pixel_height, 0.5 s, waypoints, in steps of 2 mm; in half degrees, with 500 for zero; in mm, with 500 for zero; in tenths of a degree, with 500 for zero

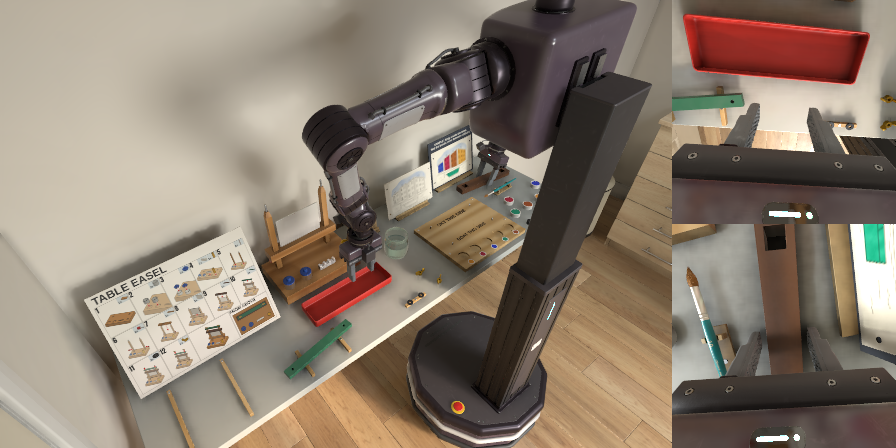R 530 1020 1391, -23 97 -13, -47 1 88, 52. L 13 889 804, -1 100 0, 82 1 57, 54. Base. Camera 1797, -4 66 75, 100 7 0

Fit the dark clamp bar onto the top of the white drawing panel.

R483178389500500500460 L361270454 B500500500
